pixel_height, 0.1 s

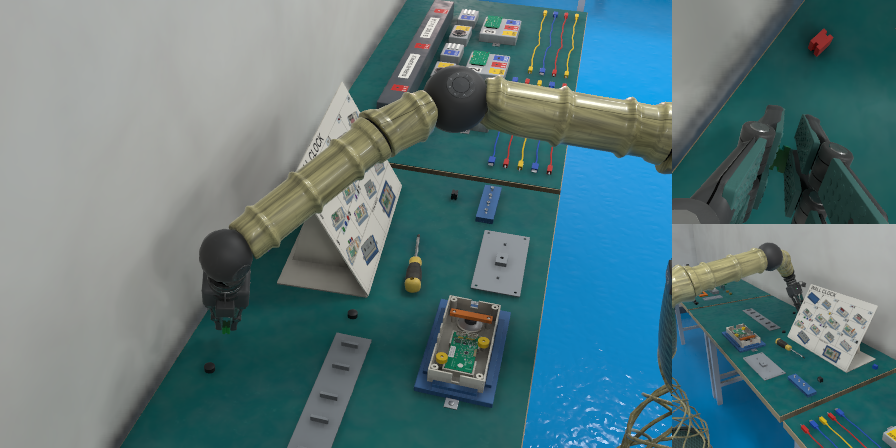R -199 1039 1164, -10 91 40, 99 9 5, 13. Base. Camera 1105, 0 58 81, 100 0 0

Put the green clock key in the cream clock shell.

R258308084500507497488 B500500500
